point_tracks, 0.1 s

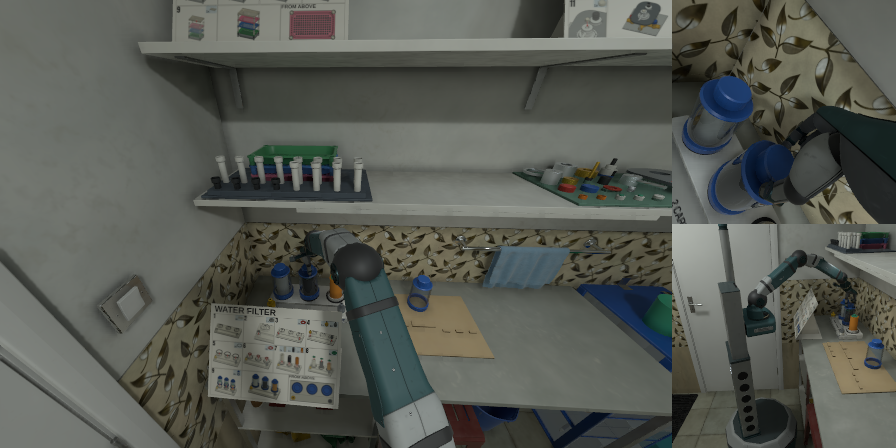R -123 186 960, 0 86 51, -34 -47 81, 33, tips 14 14 125, 15 78 125, 7 45 70. Base. Camera 847, 0 -86 -50
0: (304.2, 243.4, 0.900)
1: (307.7, 270.2, 0.939)
2: (304.8, 262.5, 0.982)
3: (0.014, 0.014, 0.125)
4: (0.015, 0.078, 0.125)
5: (0.007, 0.045, 0.070)
base: (0.000, 0.000, 0.000)

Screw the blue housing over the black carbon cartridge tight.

0: (304.4, 243.3, 0.900)
1: (307.9, 270.2, 0.939)
2: (304.9, 262.4, 0.982)
3: (0.002, 0.014, 0.125)
4: (0.026, 0.077, 0.125)
